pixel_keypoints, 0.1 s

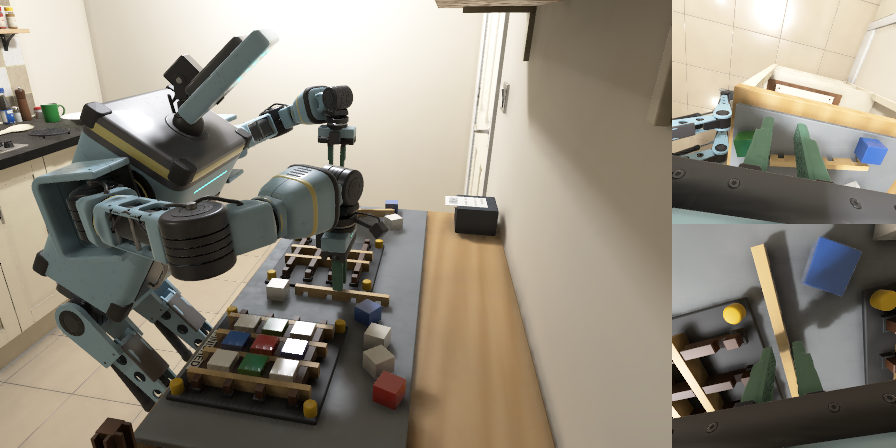R 7 118 970, 0 92 39, -24 38 -89, 21. L 2 -186 1487, -1 91 40, 98 10 -19, 24. Base. Camera 1406, 0 -92 -39

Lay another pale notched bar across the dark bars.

R505515506507585505502601506 L500354500506412500493410500 B500500500
